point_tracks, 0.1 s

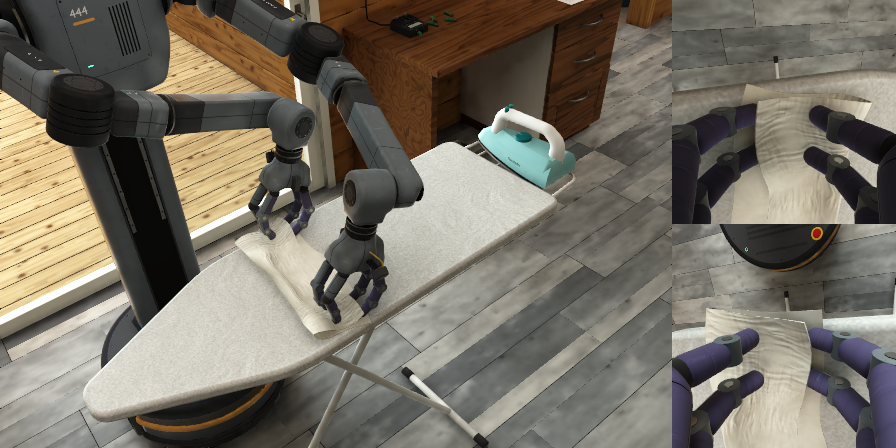R -132 5 1527, -15 84 52, 85 -16 50, 42, tips 22 -31 176, 22 30 176, -22 29 176, -22 -30 176. L 18 164 1314, -15 84 52, -85 16 -50, 42, tips 22 32 175, 22 -30 175, -22 -30 175, -22 30 175. Camera 1865, -8 -77 -63
0: (284.1, 179.8, 1.465)
1: (266.5, 227.1, 1.512)
2: (290.3, 222.9, 1.543)
3: (0.022, -0.031, 0.176)
4: (0.022, 0.030, 0.176)
5: (-0.022, 0.029, 0.176)
6: (-0.022, -0.030, 0.176)
10: (353.8, 256.3, 1.251)
11: (330.8, 308.4, 1.298)
12: (356.9, 301.4, 1.329)
13: (0.022, 0.032, 0.175)
14: (0.022, -0.030, 0.175)
15: (-0.022, -0.030, 0.175)
16: (-0.022, 0.030, 0.175)

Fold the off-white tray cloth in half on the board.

0: (286.0, 178.3, 1.466)
1: (267.7, 225.7, 1.512)
2: (292.6, 221.2, 1.545)
3: (0.023, -0.032, 0.176)
4: (0.022, 0.033, 0.175)
5: (-0.022, 0.033, 0.176)
6: (-0.022, -0.032, 0.175)
10: (356.2, 255.1, 1.252)
11: (332.6, 307.3, 1.299)
12: (359.7, 300.1, 1.331)
13: (0.022, 0.032, 0.176)
14: (0.022, -0.032, 0.176)
15: (-0.022, -0.032, 0.175)
16: (-0.022, 0.032, 0.175)
